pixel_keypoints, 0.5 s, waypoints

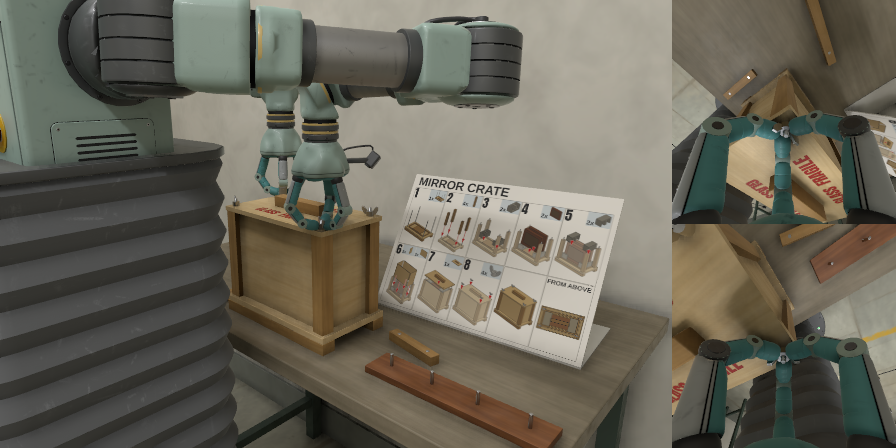R -25 9 873, 0 96 26, -28 25 -92, 9, tips 0 -13 131, 12 4 130, -10 6 132. L -116 -59 1126, 0 97 26, 78 -16 61, 8, tips 0 14 132, 9 -8 130, -7 -6 132. Base. Camera 1261, -1 -97 -26

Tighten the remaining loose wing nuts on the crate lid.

R483400499490506485478506513t500510493i487500492m515489486 L445375503450458491443457516t500487491i494510493m512513486 B500500500
